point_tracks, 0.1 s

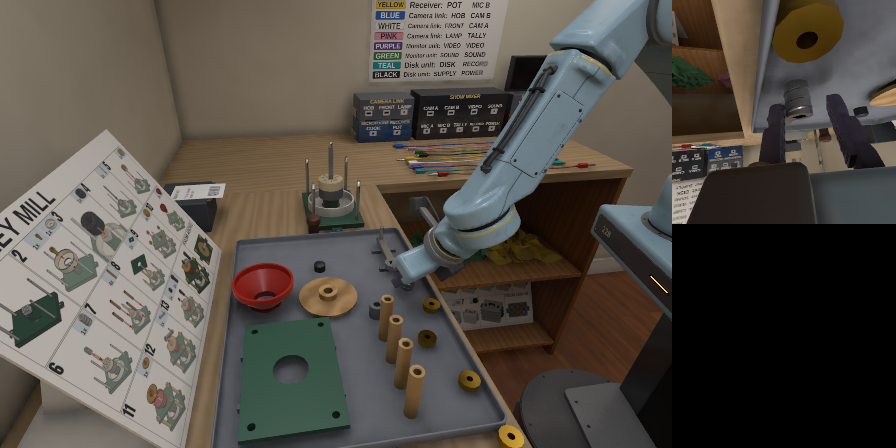R 143 86 681, -30 52 80, -82 28 -49, 37. Camera 451, 0 -86 -50
0: (451.4, 238.6, 0.585)
1: (426.3, 265.9, 0.695)
2: (403.1, 277.0, 0.667)

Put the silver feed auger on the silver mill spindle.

0: (449.5, 239.9, 0.587)
1: (424.6, 266.9, 0.697)
2: (401.5, 278.0, 0.669)
